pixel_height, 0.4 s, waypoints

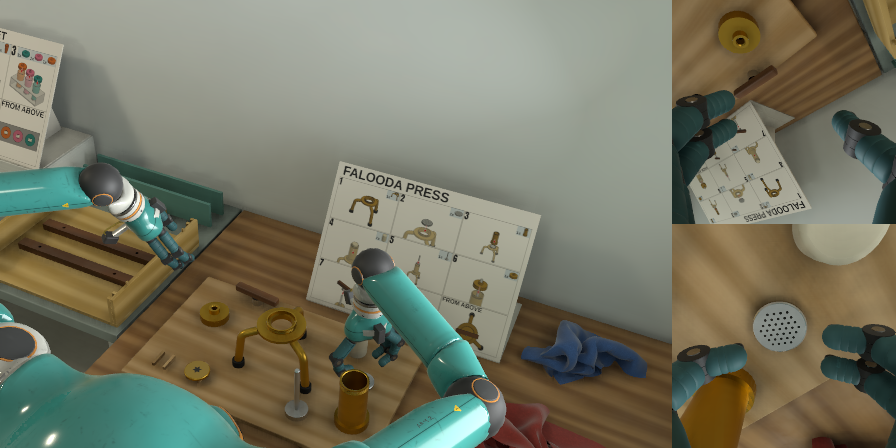R 99 1109 1061, 0 100 0, 87 0 49, 48, tips 0 -33 130, 12 32 130, -12 32 130. L -261 957 1224, 41 81 41, -39 -25 89, 70, tips 0 44 145, 12 -43 147, -12 -43 147. Base. Camera 1160, 2 59 80, 100 -4 0

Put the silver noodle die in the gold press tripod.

R359381014500500500501t500499499i500500500m500500500 L176241204500500500501t500500500i500500499m500500499 B500500500
